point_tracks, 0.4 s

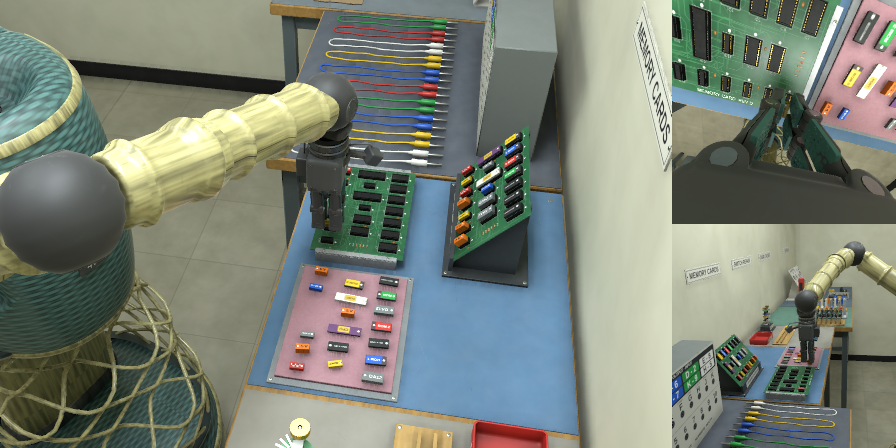R -13 -12 1216, -1 72 69, -18 68 -71, 10. Camera 911, 0 -72 -69
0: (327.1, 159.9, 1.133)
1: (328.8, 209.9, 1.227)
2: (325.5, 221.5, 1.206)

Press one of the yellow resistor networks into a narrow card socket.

0: (337.9, 121.5, 1.208)
1: (338.6, 172.6, 1.299)
2: (336.6, 179.7, 1.284)
